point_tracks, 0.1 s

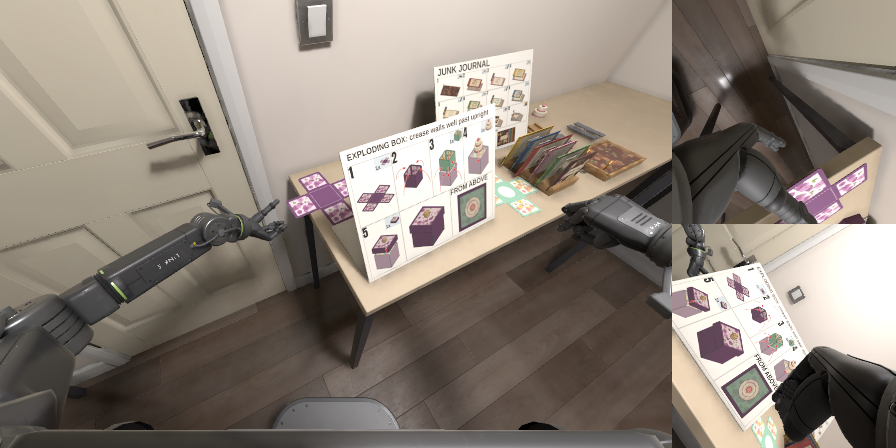R 400 4 439, 1 11 99, -54 -83 10, 0, tips 18 36 69, 15 36 103, 5 36 63, -8 33 56, -19 32 50. L -163 -27 714, 72 -53 45, 0 -64 -77, 81, tips 13 11 103, 20 -85 105, 5 -89 106, -8 -34 56, -18 -33 50. Base. Head 0 50. Camera 531, 0 -64 -77
0: (645.2, 215.4, 0.320)
1: (564.9, 230.0, 0.438)
2: (557.7, 220.5, 0.440)
3: (0.018, 0.036, 0.069)
4: (0.015, 0.036, 0.103)
5: (0.005, 0.036, 0.063)
6: (-0.008, 0.033, 0.056)
7: (-0.019, 0.032, 0.050)
10: (241.5, 236.7, 0.660)
11: (275.3, 201.1, 0.675)
12: (281.3, 224.7, 0.752)
13: (0.013, 0.011, 0.103)
14: (0.020, -0.085, 0.105)
15: (0.005, -0.089, 0.106)
16: (-0.008, -0.034, 0.056)
17: (-0.018, -0.033, 0.050)
base: (0.000, 0.000, 0.000)
head: (0.000, 0.874)

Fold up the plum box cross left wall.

0: (645.3, 215.4, 0.319)
1: (564.8, 230.0, 0.437)
2: (557.7, 220.6, 0.439)
3: (0.018, 0.037, 0.068)
4: (0.015, 0.038, 0.103)
6: (-0.009, 0.033, 0.056)
7: (-0.018, 0.033, 0.051)
10: (246.1, 235.2, 0.663)
11: (279.8, 200.3, 0.680)
12: (285.2, 223.0, 0.754)
13: (0.013, 0.003, 0.105)
14: (0.020, -0.079, 0.105)
15: (0.005, -0.082, 0.106)
16: (-0.009, -0.034, 0.056)
